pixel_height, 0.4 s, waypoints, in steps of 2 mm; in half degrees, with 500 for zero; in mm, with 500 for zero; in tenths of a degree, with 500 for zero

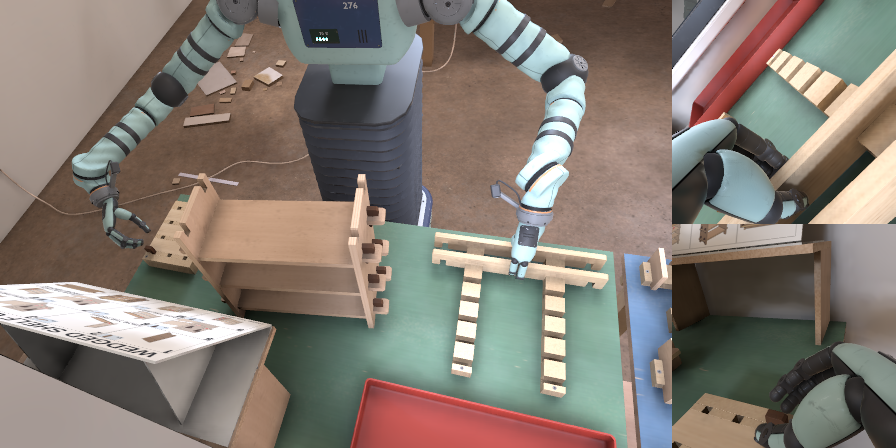R -595 807 594, 74 64 -20, -27 0 -96, 20, tips 12 23 105, 18 56 105, 3 56 105. L 246 860 464, -1 100 0, 27 0 96, 7, tips 13 -31 104, 17 -50 105, 4 -50 106. Base. Camera 1692, -12 81 58, 99 15 0

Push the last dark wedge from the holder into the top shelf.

R146247429500500500491t500505500i500496500m500495500 L514266416500500500493t502482493i500511496m500508497 B500500500
